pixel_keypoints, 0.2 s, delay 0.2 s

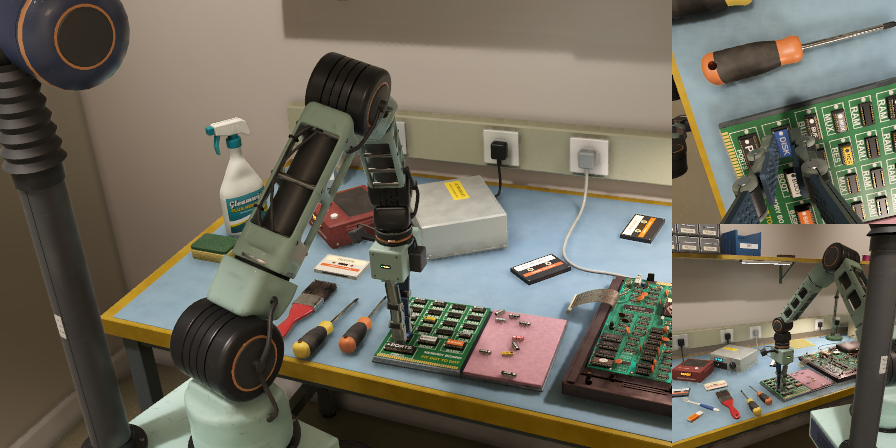R 117 183 1684, 10 88 47, 40 -46 79, 14. Base. Camera 1815, -10 -88 -46

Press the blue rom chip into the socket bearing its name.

R559562499559660495568637503 B500500500
